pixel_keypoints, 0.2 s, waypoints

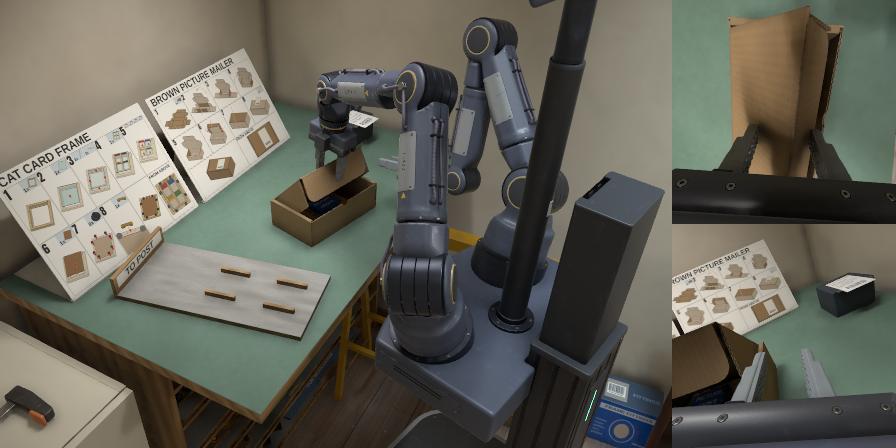R 137 -159 1604, -70 -25 67, 71 -16 68, 36. L -15 -131 1518, -7 76 64, 73 48 -49, 54. Base. Camera 1803, 0 -81 -58

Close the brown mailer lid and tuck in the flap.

R592403506548391506563398510 L504369497505438505486416499
